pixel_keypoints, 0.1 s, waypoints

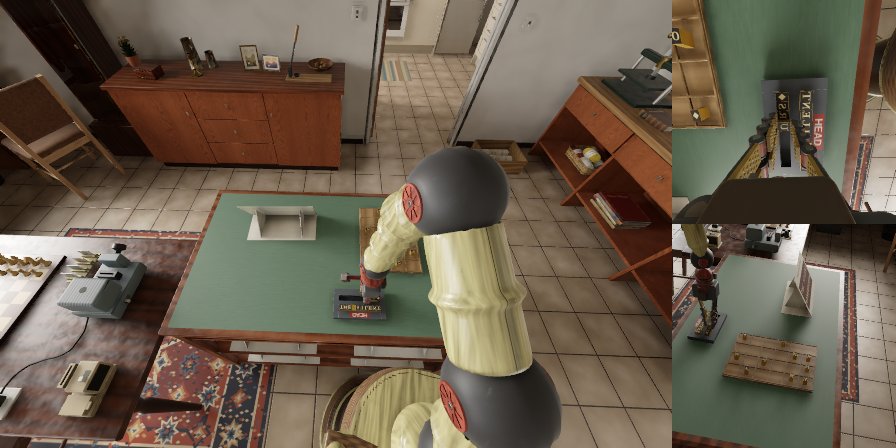R 110 259 917, 1 54 84, -4 84 -54, 19. Base. Camera 943, 0 -59 -80

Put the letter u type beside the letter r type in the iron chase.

R533584512529599504529611509 B500501500
